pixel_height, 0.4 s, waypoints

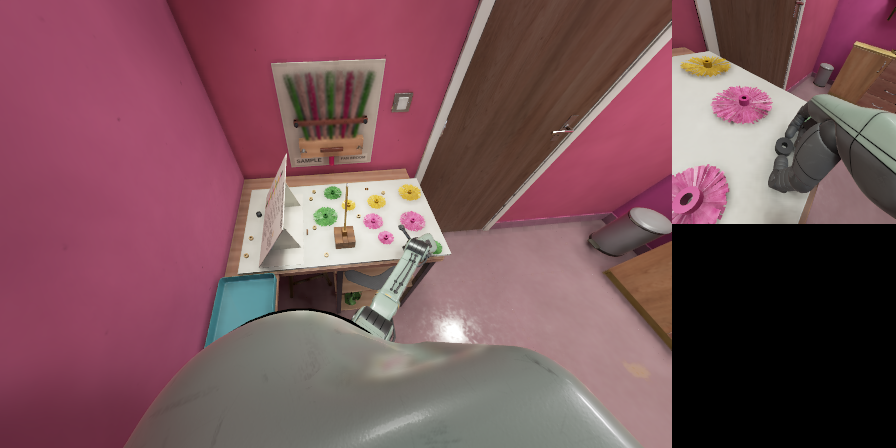R 356 887 538, -14 92 37, 93 0 36, 20, tips 22 29 129, 23 83 131, 8 53 90, -13 48 80. Base. Head -27 53. Camera 901, 0 80 60, 100 0 0

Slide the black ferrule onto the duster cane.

R412244012500500500493t500504500i501493500m500500500r500501500
